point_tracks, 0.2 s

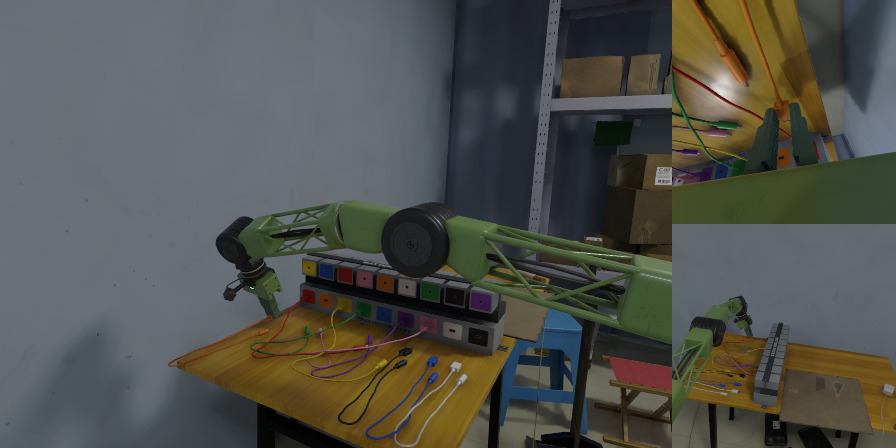R -162 243 1164, 27 85 45, -72 -13 68, 16. Base. Camera 472, 1 -98 -18
0: (257.6, 279.2, 1.109)
1: (277.8, 317.0, 1.151)
2: (269.4, 313.3, 1.176)
base: (0.000, 0.000, 0.000)

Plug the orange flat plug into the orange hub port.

0: (263.3, 271.1, 1.110)
1: (282.3, 308.6, 1.156)
2: (275.1, 305.8, 1.175)
